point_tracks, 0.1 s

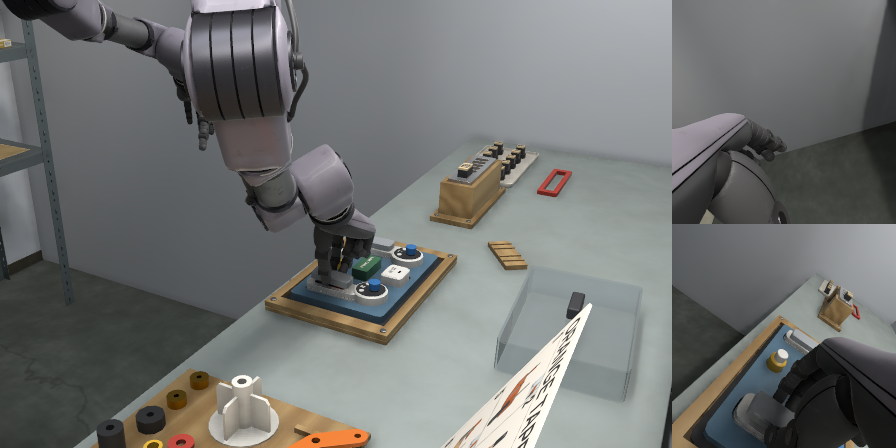R -6 74 1113, -9 90 43, 43 -36 83, 21, tips 15 29 124, 22 66 125, 5 66 125, -12 42 56, -28 40 52. L -268 -185 1508, -1 92 40, -7 40 -92, 96, tips 15 12 123, 26 -105 124, 5 -106 125, -16 -106 122, -40 -102 103. Base. Camera 569, 1 -92 -40
0: (338.2, 200.7, 1.061)
1: (325.0, 276.2, 1.096)
2: (336.6, 265.3, 1.130)
3: (0.015, 0.029, 0.124)
4: (0.022, 0.066, 0.125)
5: (0.005, 0.066, 0.125)
6: (-0.012, 0.042, 0.056)
7: (-0.028, 0.040, 0.052)
10: (205.0, 79.0, 1.460)
11: (201.7, 143.7, 1.455)
12: (214.5, 128.1, 1.561)
13: (0.015, 0.012, 0.123)
14: (0.026, -0.105, 0.124)
15: (0.005, -0.106, 0.125)
16: (-0.016, -0.106, 0.122)
17: (-0.040, -0.102, 0.103)
base: (0.000, 0.000, 0.000)

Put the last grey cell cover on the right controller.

0: (337.7, 203.9, 1.063)
1: (326.8, 277.2, 1.104)
2: (334.3, 270.1, 1.126)
3: (0.016, 0.036, 0.123)
4: (0.022, 0.062, 0.124)
5: (0.005, 0.063, 0.124)
6: (-0.012, 0.043, 0.056)
7: (-0.028, 0.041, 0.051)
10: (205.0, 79.0, 1.460)
11: (201.8, 143.6, 1.455)
12: (214.5, 128.0, 1.561)
